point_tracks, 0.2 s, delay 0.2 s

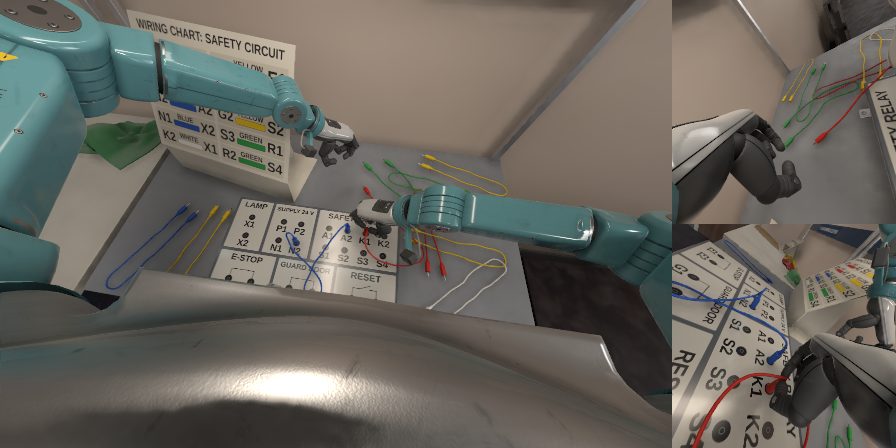R 79 12 573, -3 42 91, -81 -54 22, 0, tips 18 35 106, 19 57 107, 7 44 68. L 9 -170 609, 2 47 88, -87 45 -22, 9, tips 18 -30 106, 18 -64 108, 6 -43 74. Base. Camera 1425, 0 -44 -90
0: (374.8, 204.5, 0.464)
1: (369.0, 230.0, 0.571)
2: (362.4, 225.7, 0.575)
3: (0.018, 0.035, 0.106)
4: (0.019, 0.057, 0.107)
5: (0.007, 0.044, 0.068)
10: (337.7, 122.0, 0.504)
11: (333.6, 162.5, 0.606)
12: (342.8, 158.4, 0.613)
13: (0.018, -0.030, 0.106)
14: (0.018, -0.064, 0.108)
15: (0.006, -0.043, 0.074)
base: (0.000, 0.000, 0.000)

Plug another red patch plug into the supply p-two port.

0: (383.5, 192.1, 0.429)
1: (377.6, 223.1, 0.534)
2: (366.6, 215.9, 0.541)
3: (0.017, 0.029, 0.107)
4: (0.018, 0.067, 0.108)
5: (0.006, 0.044, 0.075)
10: (364.1, 143.5, 0.567)
11: (355.8, 176.0, 0.671)
12: (363.6, 171.9, 0.678)
13: (0.018, -0.029, 0.106)
14: (0.017, -0.064, 0.108)
15: (0.006, -0.044, 0.074)
